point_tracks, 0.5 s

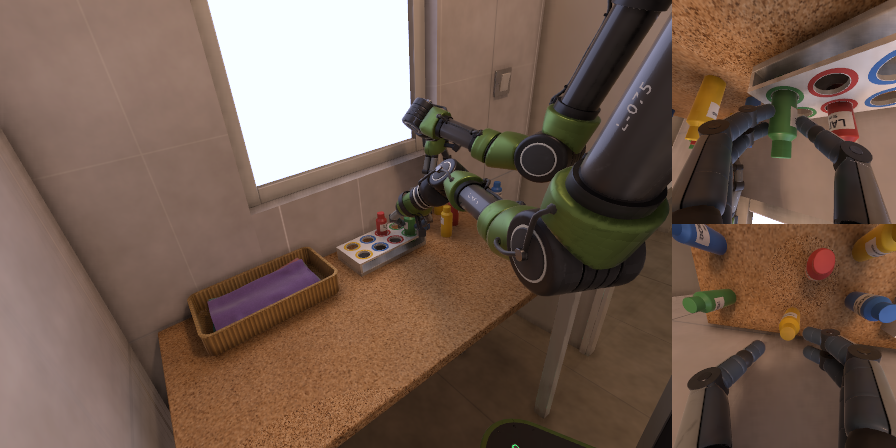R 334 -153 1048, 24 82 52, -71 52 -49, 41, tips 0 -30 146, 12 29 147, -12 28 147. L 208 -6 911, 12 36 93, -99 9 9, 24, tips 0 21 145, 12 -18 146, -12 -22 146. Base. Camera 517, -13 -88 -45
0: (435.4, 140.6, 0.985)
1: (443.2, 171.7, 1.063)
2: (432.8, 180.1, 1.033)
3: (0.000, -0.030, 0.146)
4: (0.012, 0.029, 0.147)
5: (-0.012, 0.028, 0.147)
10: (413.5, 203.3, 0.800)
11: (401.0, 221.7, 0.913)
12: (416.7, 220.3, 0.909)
13: (0.000, 0.021, 0.145)
14: (0.012, -0.018, 0.146)
15: (-0.012, -0.022, 0.146)
base: (0.000, 0.000, 0.000)

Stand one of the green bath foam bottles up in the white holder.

0: (435.4, 140.6, 0.984)
1: (443.2, 171.7, 1.062)
2: (432.8, 180.1, 1.033)
3: (0.000, -0.029, 0.146)
5: (-0.012, 0.029, 0.147)
10: (413.5, 206.8, 0.804)
11: (403.8, 224.5, 0.916)
12: (414.0, 223.6, 0.913)
13: (0.000, 0.011, 0.141)
14: (0.012, -0.013, 0.144)
15: (-0.012, -0.011, 0.143)
